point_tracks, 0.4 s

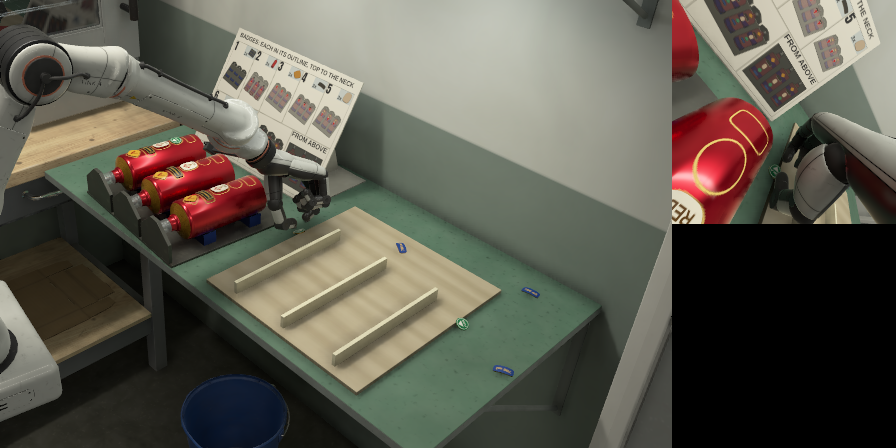R -73 4 1679, 18 93 33, 70 -35 62, 8, tips 24 46 155, 25 88 157, 9 62 106, -14 57 94, -30 56 85. Base. Camera 949, 7 -83 -55
0: (289.5, 171.1, 1.640)
1: (295.8, 227.1, 1.671)
2: (305.3, 222.4, 1.688)
3: (0.024, 0.046, 0.155)
4: (0.025, 0.088, 0.157)
5: (0.009, 0.062, 0.106)
6: (-0.014, 0.057, 0.094)
7: (-0.030, 0.056, 0.085)
base: (0.000, 0.000, 0.000)

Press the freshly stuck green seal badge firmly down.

0: (312.0, 169.5, 1.636)
1: (312.1, 224.0, 1.680)
2: (321.3, 219.2, 1.697)
